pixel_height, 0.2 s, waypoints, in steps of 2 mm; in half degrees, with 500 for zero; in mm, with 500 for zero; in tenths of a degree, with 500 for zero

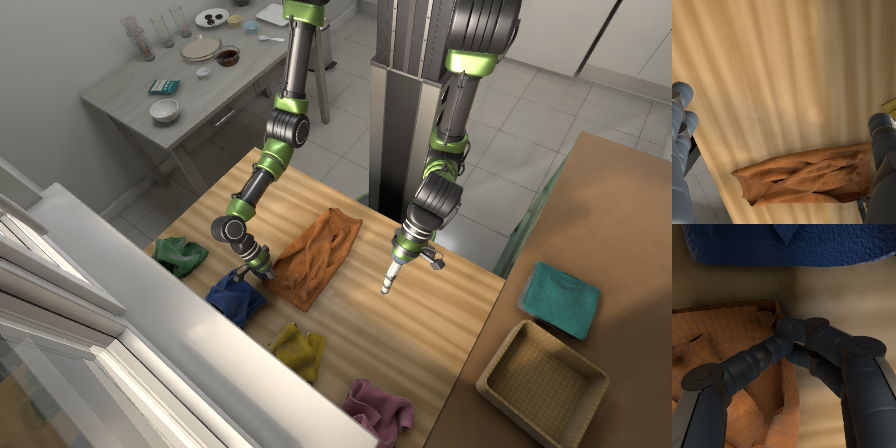R -294 1003 445, -6 100 4, -82 -7 56, 0, tips 0 -2 141, 12 3 143, -12 7 145. L 121 792 353, 5 100 -7, -77 0 -64, 126, tips 0 76 145, 12 -74 147, -12 -74 146. Base. Camera 1833, -6 85 53, 100 7 0

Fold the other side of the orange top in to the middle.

R266274419504500507500t500511493i500491495m500487494 Lt500500500i500500500m500500500 B500500500
